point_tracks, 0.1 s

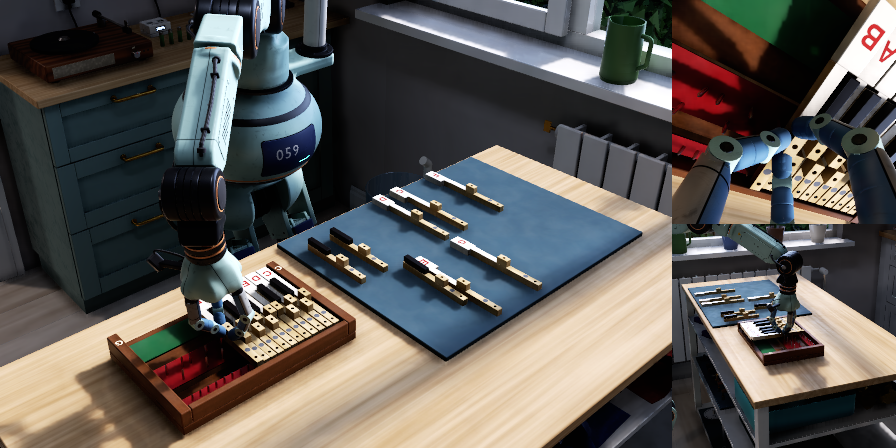R -175 161 1227, 6 80 60, 75 -43 50, 10, tips 0 -2 144, 16 7 146, -17 8 146. Base. Camera 837, -1 -85 -52
0: (208.6, 267.7, 1.156)
1: (212.9, 332.6, 1.220)
2: (228.8, 323.0, 1.234)
3: (0.000, -0.002, 0.144)
4: (0.016, 0.007, 0.146)
5: (-0.017, 0.008, 0.146)
base: (0.000, 0.000, 0.000)

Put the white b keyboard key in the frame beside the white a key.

0: (207.5, 267.9, 1.160)
1: (215.8, 331.8, 1.225)
2: (226.6, 325.4, 1.235)
3: (0.000, -0.001, 0.143)
4: (0.006, 0.005, 0.142)
5: (-0.007, 0.006, 0.142)
